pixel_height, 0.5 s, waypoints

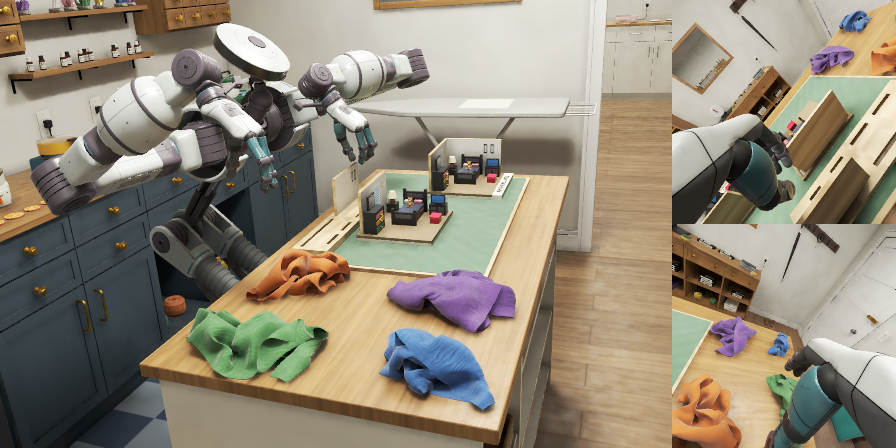R -212 370 1357, 1 100 0, 68 -1 -73, 119, tips 21 -14 152, 30 130 154, 6 130 155. L 30 479 1902, 14 98 14, -79 2 61, 20, tips 21 -38 153, 33 -78 155, 9 -78 155. Base. Camera 670, -2 34 94, 100 7 0

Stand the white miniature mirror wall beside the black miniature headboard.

R249176300500500500500t500500500m500500500 L343159179507470497499t500501500i500500500m500500500 B500500500
